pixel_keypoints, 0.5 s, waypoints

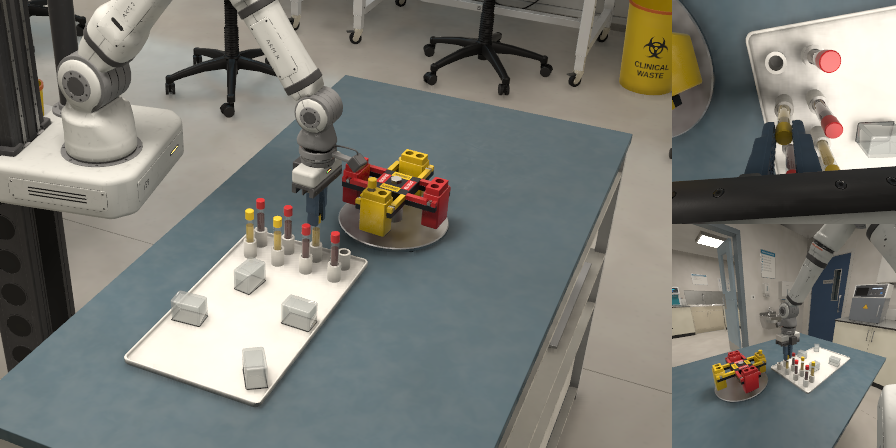R -37 -15 1900, -3 85 53, -47 45 -76, 16. Base. Camera 1093, 3 -85 -53

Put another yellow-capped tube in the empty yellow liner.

R483366486485446485477456487 B500500500
